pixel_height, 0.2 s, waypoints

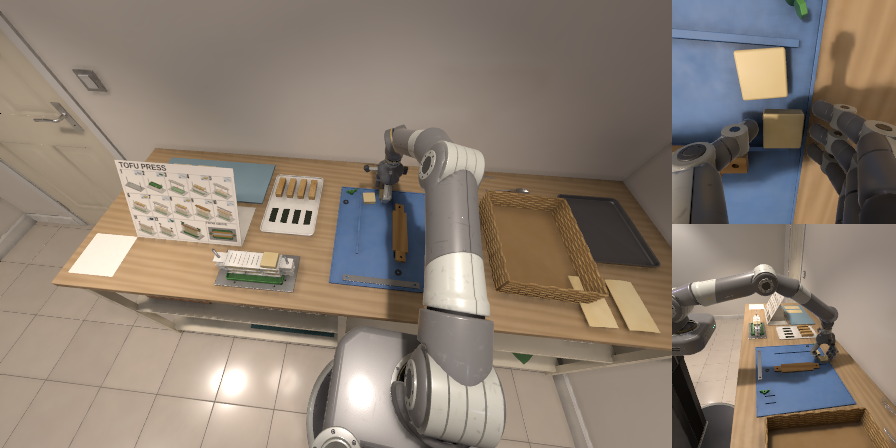R 209 834 756, 0 100 7, 10 -7 99, 63, tips 0 -44 176, 30 42 178, 0 42 178, -30 42 178. Base. Head 10 55. Camera 872, 0 82 57, 100 0 0

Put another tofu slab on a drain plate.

R384191032500500500490t500506500i500496500m500495500r500494500 B500500500
